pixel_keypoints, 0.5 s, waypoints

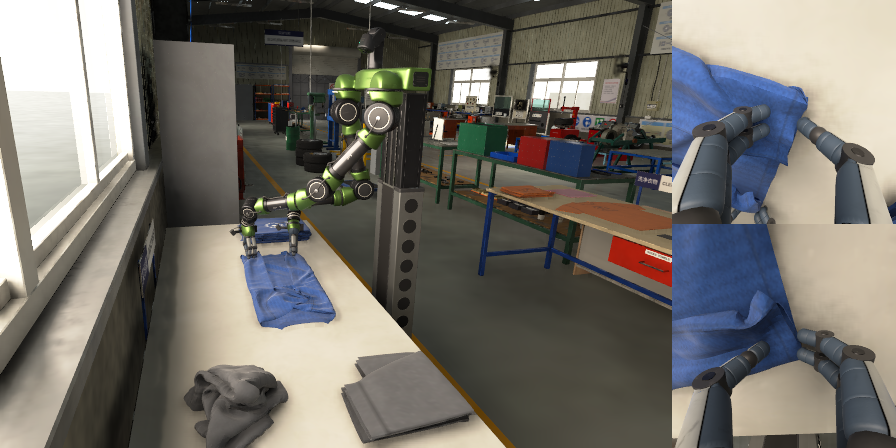R -200 129 2109, -2 98 18, -10 -18 98, 30, tips 0 -24 145, 12 23 147, -12 21 146. L -397 140 2051, 3 99 17, -49 -13 86, 29, tips 0 23 145, 12 -23 147, -12 -23 146. Base. Camera 746, 3 -96 -28

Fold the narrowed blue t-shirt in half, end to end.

R457503499457541506457539492t500531487i500474491m500477492 L411507499413545493414545505t500471487i500524492m500524492 B500500500
